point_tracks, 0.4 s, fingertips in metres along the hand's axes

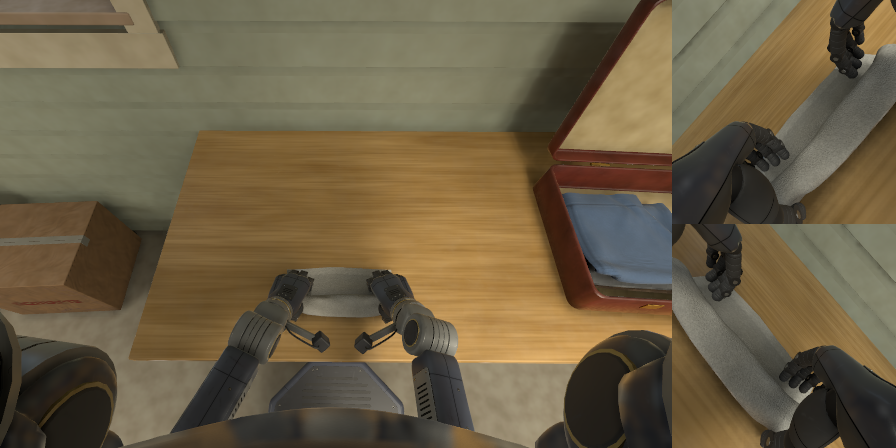R 102 184 738, 0 45 89, -31 -85 43, 59, tips 15 10 124, 21 84 125, 4 84 125, -12 84 122, -27 85 109. L -82 182 739, 0 45 90, -30 85 -43, 53, tips 15 -13 124, 21 -81 125, 4 -81 125, -13 -81 122, -28 -84 110. Base. Head 1 60. Camera 1561, 0 -50 -87
0: (385.5, 287.8, 0.630)
1: (384.7, 317.7, 0.721)
2: (372.3, 285.5, 0.755)
3 thumb: (0.015, 0.010, 0.124)
4 index: (0.021, 0.084, 0.125)
5 middle: (0.004, 0.084, 0.125)
6 ring: (-0.012, 0.084, 0.122)
7 little: (-0.027, 0.085, 0.109)
10: (294.6, 286.9, 0.631)
11: (294.9, 315.2, 0.723)
12: (305.6, 285.7, 0.754)
13 thumb: (0.015, -0.013, 0.124)
14 index: (0.021, -0.081, 0.125)
15 middle: (0.004, -0.081, 0.125)
16 ring: (-0.013, -0.081, 0.122)
17 little: (-0.028, -0.084, 0.110)
base: (0.000, 0.000, 0.000)
head: (0.018, 1.048)

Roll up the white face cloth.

0: (387.7, 277.8, 0.611)
1: (387.2, 311.8, 0.699)
2: (373.4, 276.9, 0.736)
3 thumb: (0.015, 0.007, 0.124)
4 index: (0.021, 0.087, 0.125)
5 middle: (0.004, 0.086, 0.126)
6 ring: (-0.012, 0.087, 0.122)
7 little: (-0.027, 0.089, 0.109)
10: (292.8, 277.1, 0.613)
11: (292.3, 310.8, 0.701)
12: (305.2, 276.0, 0.738)
13 thumb: (0.015, -0.007, 0.125)
14 index: (0.021, -0.086, 0.125)
15 middle: (0.004, -0.086, 0.126)
16 ring: (-0.013, -0.087, 0.122)
17 little: (-0.027, -0.088, 0.110)
head: (0.020, 1.046)
